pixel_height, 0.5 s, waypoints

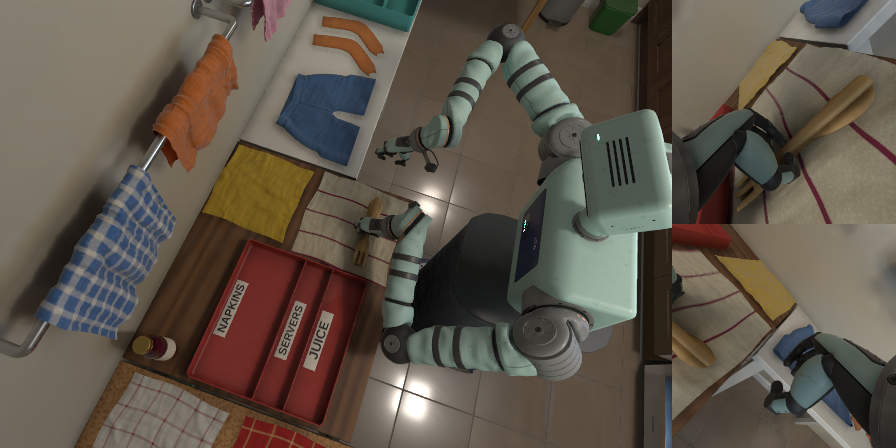R 231 916 567, 0 100 0, -95 0 31, 15, tips 14 20 90, 14 59 92, 5 36 62. L 174 1016 383, 0 100 0, 96 0 -27, 4, tips 14 -26 90, 15 -49 91, 5 -37 54. Base. Camera 1024, 8 92 37, 100 -8 0

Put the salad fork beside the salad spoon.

R389161107500500500501t500500500i500500500m500500500 L366232008500500500502t500502500i500498500m500500500 B500500500
